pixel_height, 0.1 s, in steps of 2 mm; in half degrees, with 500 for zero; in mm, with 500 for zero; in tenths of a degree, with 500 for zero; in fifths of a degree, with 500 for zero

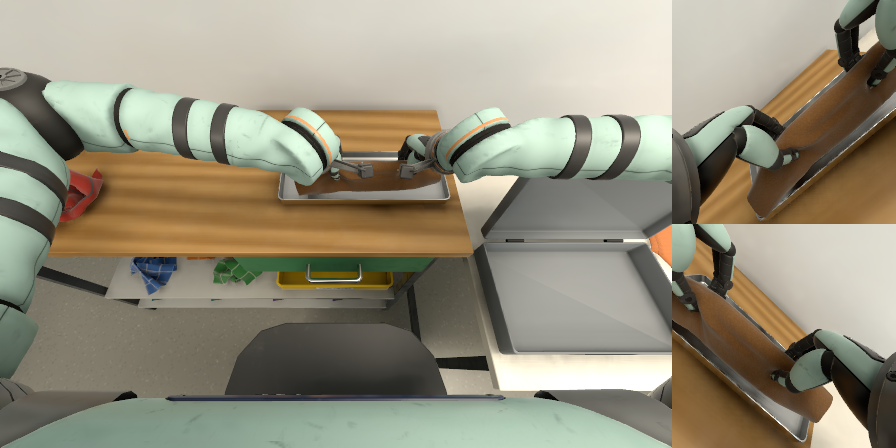R 133 411 334, -14 99 2, -7 -3 100, 0, tips 13 35 103, 18 47 104, 4 44 103. L 0 411 333, 15 99 2, -4 3 -100, 9, tips 14 -31 104, 18 -53 106, 4 -53 106. Base. Head 0 55. Camera 1355, 0 88 47, 100 0 0

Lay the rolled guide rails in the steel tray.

R402172469500500500500t504527484i498482492m500494497 L335173469500500500491t503468482i498523489m500513494 E499500
